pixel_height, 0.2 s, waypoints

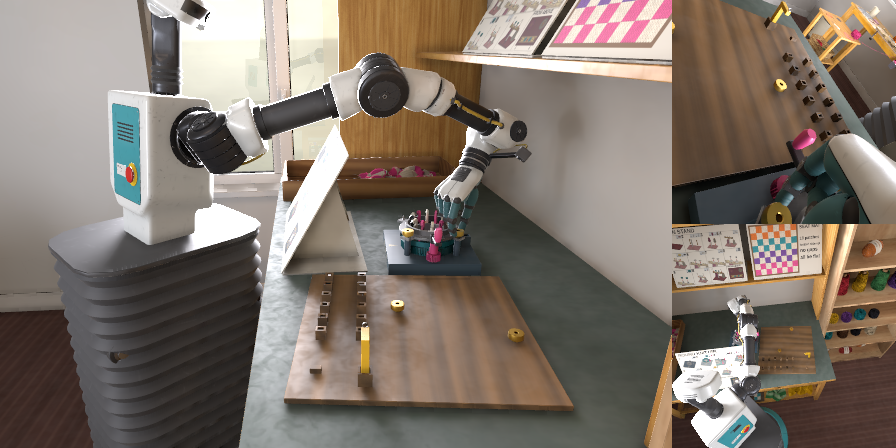R 264 386 1010, 0 100 0, -75 0 -66, 10, tips 11 30 124, 16 64 125, 7 45 63, -10 42 56, -22 42 51. Base. Camera 477, -1 34 94, 100 2 0

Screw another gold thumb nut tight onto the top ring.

R457229091500490500490t508518495i502484495m500500501r500500500l501499501 B500500500
